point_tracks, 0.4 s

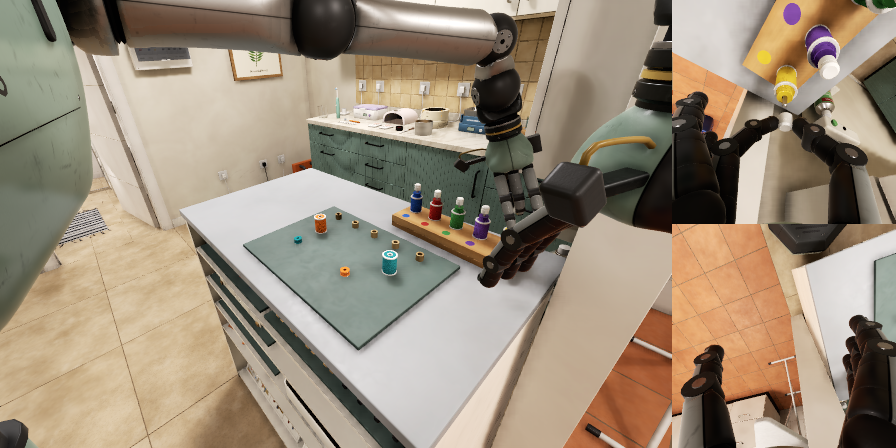R 193 68 221, 5 87 49, -44 -42 79, 126, tips 0 -75 145, 23 74 147, 0 74 147, -23 74 147. L 370 -38 610, 38 87 33, 32 -46 83, 12, tips 0 17 144, 23 -82 143, 0 -13 146, -23 -81 143. Base. Camera 422, -5 -87 -49
0: (680.2, 155.7, 0.162)
1: (748.8, 404.9, 0.163)
2: (507.5, 263.2, 0.279)
3: (0.000, -0.075, 0.145)
4: (0.023, 0.074, 0.147)
5: (0.000, 0.074, 0.147)
6: (-0.023, 0.074, 0.147)
10: (506.0, 148.1, 0.570)
11: (515.6, 201.0, 0.623)
12: (518.4, 207.4, 0.596)
13: (0.000, 0.017, 0.144)
14: (0.023, -0.082, 0.143)
15: (0.000, -0.013, 0.146)
16: (-0.023, -0.081, 0.143)
base: (0.000, 0.000, 0.000)

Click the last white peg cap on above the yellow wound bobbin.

0: (678.6, 155.7, 0.163)
1: (747.1, 404.1, 0.163)
2: (506.9, 263.1, 0.279)
10: (505.4, 149.5, 0.571)
11: (515.5, 203.2, 0.620)
12: (517.3, 207.2, 0.603)
13: (0.000, 0.015, 0.143)
14: (0.023, -0.088, 0.141)
15: (0.000, -0.008, 0.144)
16: (-0.023, -0.087, 0.140)
